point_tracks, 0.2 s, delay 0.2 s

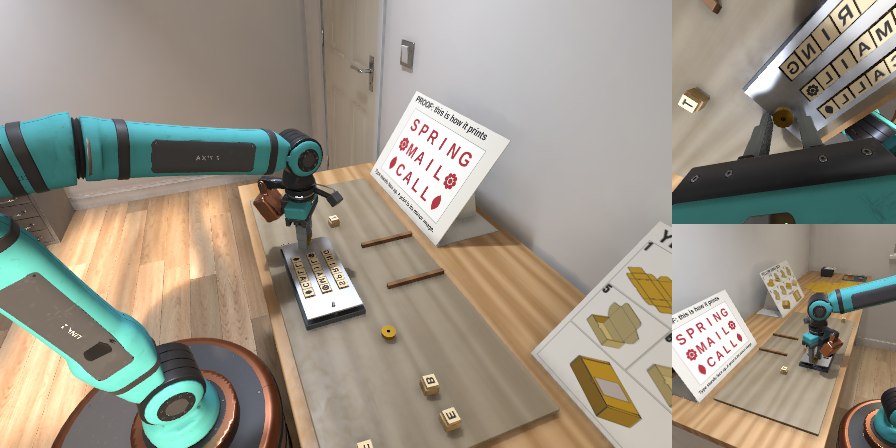R -74 35 880, 2 81 58, -20 58 -79, 33. Camera 1419, -2 -81 -58
0: (300.3, 195.0, 0.810)
1: (307.2, 230.9, 0.902)
2: (301.3, 244.3, 0.859)

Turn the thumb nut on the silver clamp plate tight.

0: (300.4, 195.1, 0.811)
1: (302.6, 233.3, 0.895)
2: (306.0, 241.8, 0.868)
